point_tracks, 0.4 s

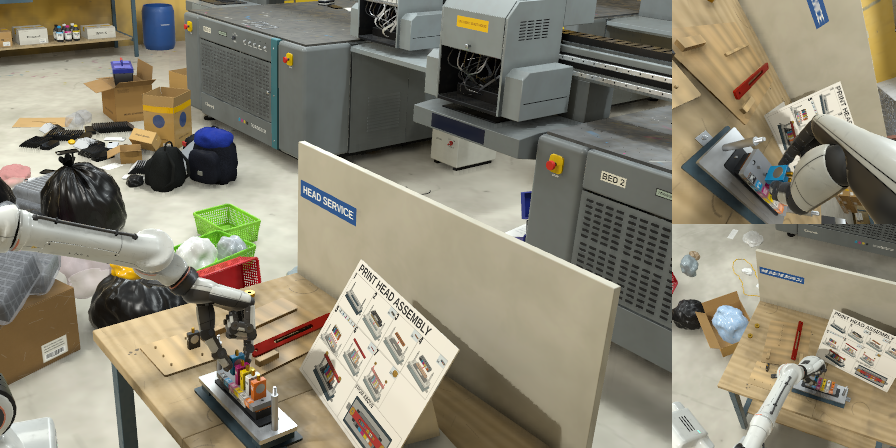R -210 285 1714, 24 97 1, 82 -21 54, 11, tips 21 43 177, 22 87 178, 10 64 90, -14 60 80, -31 59 73. Base. Camera 1055, 3 -92 -39
0: (222.4, 302.3, 1.713)
1: (229.5, 359.3, 1.706)
2: (242.6, 354.9, 1.723)
3: (0.021, 0.043, 0.177)
4: (0.022, 0.087, 0.178)
5: (0.010, 0.064, 0.090)
6: (-0.014, 0.060, 0.080)
7: (-0.031, 0.059, 0.073)
base: (0.000, 0.000, 0.000)

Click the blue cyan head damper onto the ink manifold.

0: (224.1, 306.2, 1.720)
1: (231.6, 362.5, 1.716)
2: (240.2, 360.0, 1.726)
3: (0.024, 0.070, 0.168)
4: (0.026, 0.060, 0.168)
5: (0.010, 0.063, 0.091)
6: (-0.015, 0.061, 0.080)
7: (-0.030, 0.059, 0.073)
